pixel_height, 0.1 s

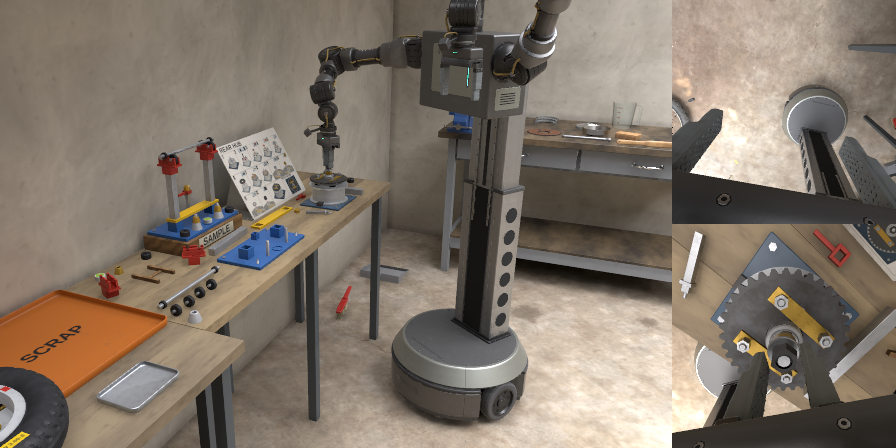R -33 627 2358, 0 100 -1, -48 0 88, 30. L 334 245 1664, 0 100 0, -53 0 85, 110. Base. Camera 785, 0 35 94, 100 0 0

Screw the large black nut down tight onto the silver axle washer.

R327163159500440500500 L458092540 B500500500
